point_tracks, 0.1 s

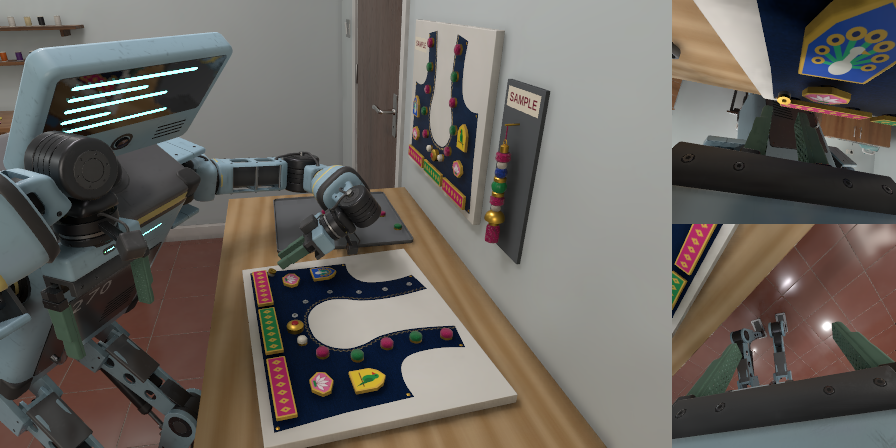R -288 123 614, 1 90 43, -36 41 -84, 110. L -115 78 1063, -81 56 20, 7 43 -90, 28. Base. Camera 590, -1 -90 -43
0: (90.0, 235.3, 0.563)
1: (146.7, 291.5, 0.669)
2: (70.4, 349.8, 0.560)
10: (326.6, 228.2, 1.039)
11: (283.1, 263.3, 1.041)
12: (283.7, 252.7, 1.085)
base: (0.000, 0.000, 0.000)

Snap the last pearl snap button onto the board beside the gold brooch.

0: (90.1, 235.5, 0.563)
1: (146.7, 291.7, 0.669)
2: (70.5, 350.0, 0.560)
10: (321.4, 231.9, 1.045)
11: (278.3, 266.9, 1.047)
12: (279.0, 256.2, 1.091)
